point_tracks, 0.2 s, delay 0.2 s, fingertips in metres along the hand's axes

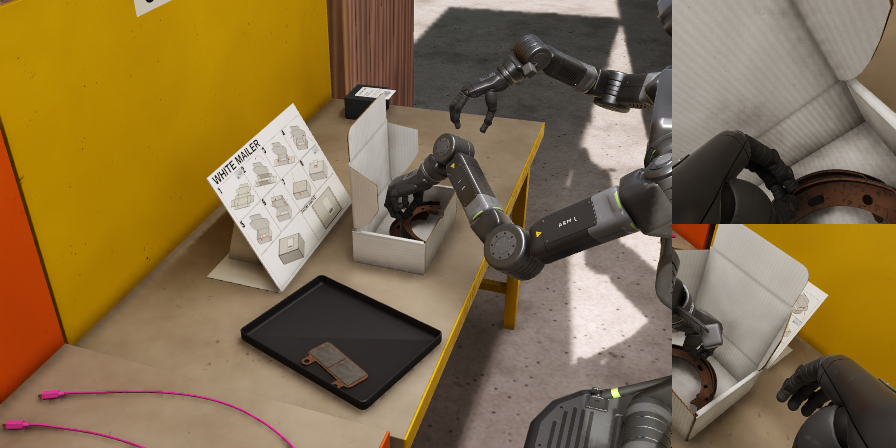R 332 -244 1899, -17 91 37, -98 -18 -3, 48, tips 15 15 125, 21 78 126, 4 78 125, -13 79 122, -27 80 109. L 164 -21 1844, -1 84 54, 95 17 -26, 0, tips 18 -44 121, 24 -57 124, 7 -56 124, -10 -43 56, -22 -41 51. Base. Camera 1810, -5 -85 -52
0: (481.7, 76.2, 1.854)
1: (483.2, 126.5, 1.899)
2: (456.3, 121.6, 1.898)
3 thumb: (0.015, 0.015, 0.125)
4 index: (0.021, 0.078, 0.126)
5 middle: (0.004, 0.078, 0.125)
6 ring: (-0.013, 0.079, 0.122)
7 little: (-0.027, 0.080, 0.109)
10: (406.2, 170.0, 1.780)
11: (407.4, 214.8, 1.842)
12: (399.3, 213.4, 1.847)
13 thumb: (0.018, -0.044, 0.121)
14 index: (0.024, -0.057, 0.124)
15 middle: (0.007, -0.056, 0.124)
16 ring: (-0.010, -0.043, 0.056)
17 little: (-0.022, -0.041, 0.051)
base: (0.000, 0.000, 0.000)

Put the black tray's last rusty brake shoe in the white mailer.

0: (481.7, 76.2, 1.854)
1: (483.4, 126.6, 1.899)
2: (456.2, 121.6, 1.898)
10: (404.4, 172.1, 1.784)
11: (405.6, 216.7, 1.846)
12: (397.5, 215.3, 1.851)
13 thumb: (0.019, -0.067, 0.110)
14 index: (0.021, -0.043, 0.118)
15 middle: (0.005, -0.043, 0.117)
16 ring: (-0.010, -0.043, 0.055)
17 little: (-0.021, -0.041, 0.051)
